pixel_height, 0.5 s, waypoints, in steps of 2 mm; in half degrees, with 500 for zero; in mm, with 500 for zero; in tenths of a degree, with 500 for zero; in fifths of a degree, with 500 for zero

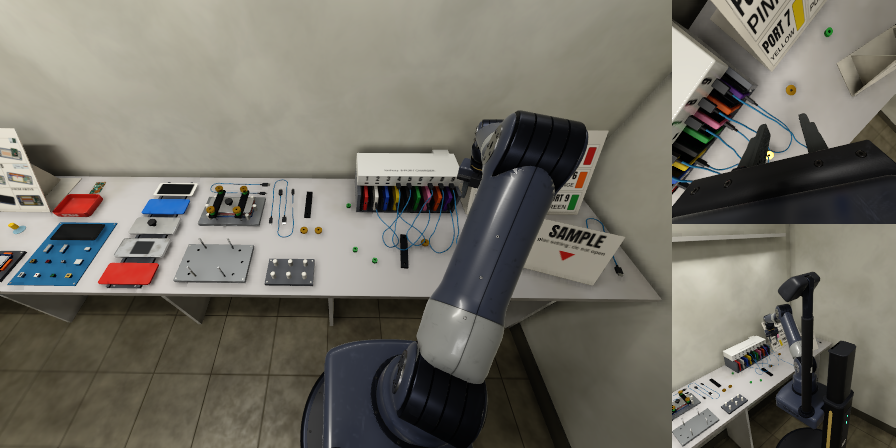R 432 590 572, 20 98 1, 82 -16 -55, 44. Base. Head 0 52. Camera 1541, 0 79 61, 100 0 0

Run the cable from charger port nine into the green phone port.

R492225467469594501500 B500500500 E499499
